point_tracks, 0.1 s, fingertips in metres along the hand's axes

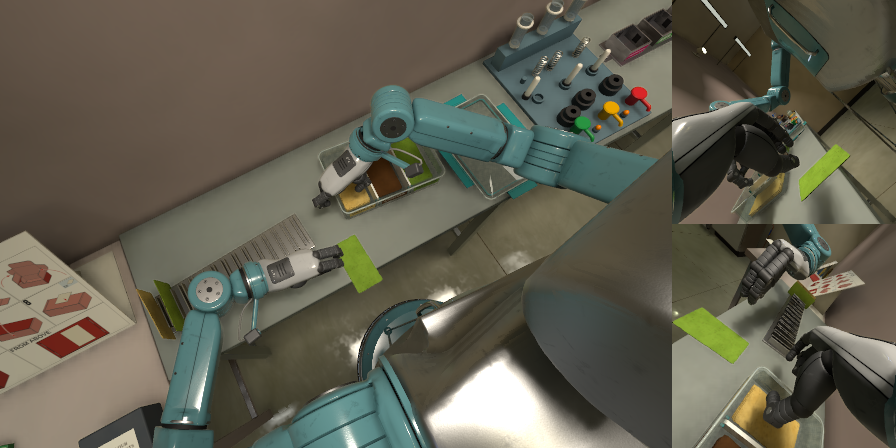R 14 -55 772, 6 32 95, -90 43 -8, 36, tips 16 12 112, 15 82 113, 6 43 74. L -8 77 716, 59 -1 80, -70 48 53, 14, tips 15 -32 125, 21 -61 125, 4 -61 126. Base. Camera 786, -5 -33 -94
0: (338.6, 169.6, 0.658)
1: (354.1, 190.4, 0.774)
2: (329.6, 202.0, 0.770)
3 thumb: (0.016, 0.012, 0.112)
4 index: (0.015, 0.082, 0.113)
5 middle: (0.006, 0.043, 0.074)
10: (286.4, 271.1, 0.619)
11: (324.5, 267.5, 0.725)
12: (336.9, 259.9, 0.707)
13 thumb: (0.015, -0.032, 0.125)
14 index: (0.021, -0.061, 0.125)
15 middle: (0.004, -0.061, 0.126)
base: (0.000, 0.000, 0.000)

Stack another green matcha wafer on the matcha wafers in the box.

0: (339.8, 198.2, 0.646)
1: (354.8, 215.1, 0.762)
2: (330.1, 227.5, 0.756)
3 thumb: (0.015, 0.012, 0.112)
4 index: (0.015, 0.082, 0.112)
10: (261.6, 273.8, 0.604)
11: (300.0, 272.4, 0.713)
12: (312.8, 264.4, 0.698)
